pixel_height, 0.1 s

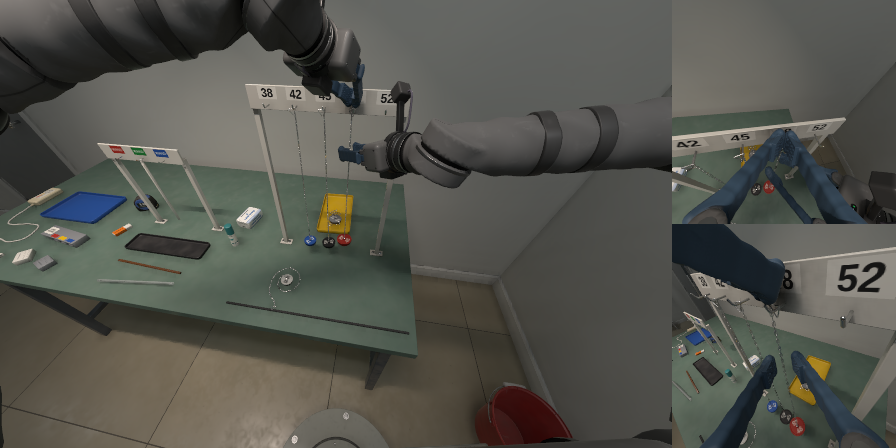R 35 238 490, -47 38 80, 86 0 51, 23. L 33 124 493, 39 56 73, 88 0 -47, 0. Camera 631, 0 69 72, 100 0 0

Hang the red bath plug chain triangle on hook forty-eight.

R350151393500500500477 L352096507
